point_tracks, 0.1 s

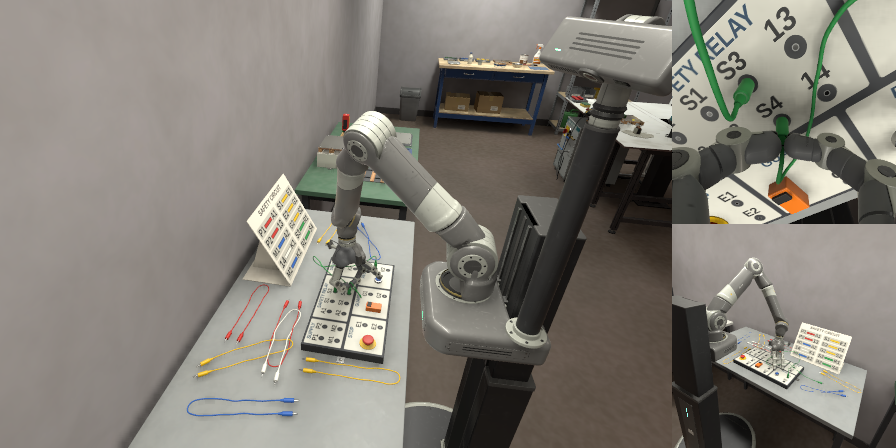R 48 223 1430, 6 90 42, 78 -31 55, 1, tips 0 -15 156, 30 118 162, 0 10 158, -30 118 163. Base. Camera 1844, 2 -86 -51
0: (347.1, 256.6, 1.379)
1: (346.3, 287.2, 1.424)
2: (350.9, 284.8, 1.436)
3: (0.000, -0.015, 0.156)
4: (0.030, 0.118, 0.162)
5: (0.000, 0.010, 0.158)
6: (-0.030, 0.118, 0.163)
base: (0.000, 0.000, 0.000)

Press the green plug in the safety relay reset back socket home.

0: (347.1, 260.1, 1.386)
1: (346.7, 290.4, 1.431)
2: (350.9, 288.1, 1.442)
3: (0.000, -0.009, 0.155)
4: (0.030, 0.116, 0.164)
5: (0.000, 0.001, 0.155)
6: (-0.030, 0.116, 0.164)
